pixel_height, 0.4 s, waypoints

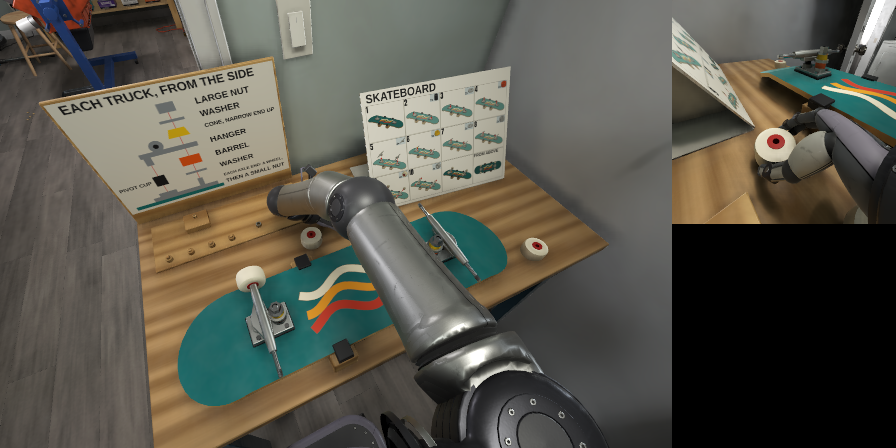R 39 609 502, 41 71 58, 82 0 -58, 48, tips 13 8 105, 20 69 105, 5 69 105, -8 34 52. Base. Head -25 52. Camera 634, 0 79 62, 100 0 0

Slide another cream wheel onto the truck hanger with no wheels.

R351210048500500500486t501515498i499492499m500493499r500500497 B500500500
